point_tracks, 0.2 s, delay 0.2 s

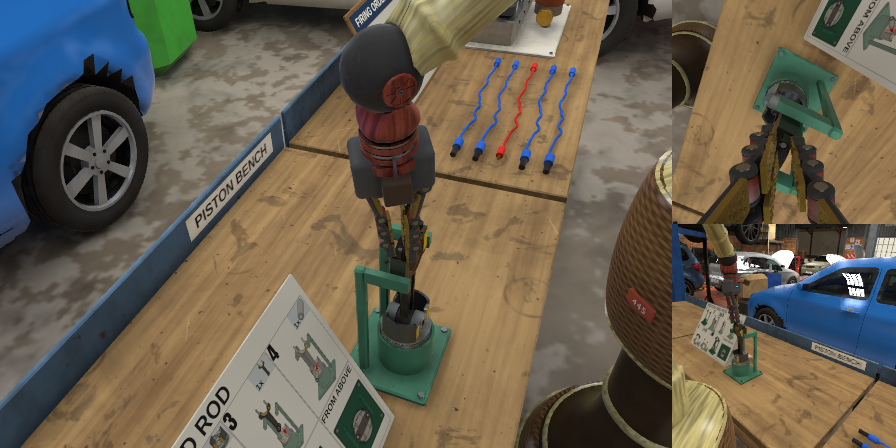R 84 24 767, 14 62 77, -98 17 5, 12. Base. Camera 814, -5 -76 -65
0: (392.0, 179.5, 0.675)
1: (410.0, 238.9, 0.766)
2: (386.0, 243.0, 0.768)
base: (0.000, 0.000, 0.000)

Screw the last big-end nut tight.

0: (394.5, 180.2, 0.675)
1: (408.7, 246.5, 0.760)
2: (392.7, 236.8, 0.774)
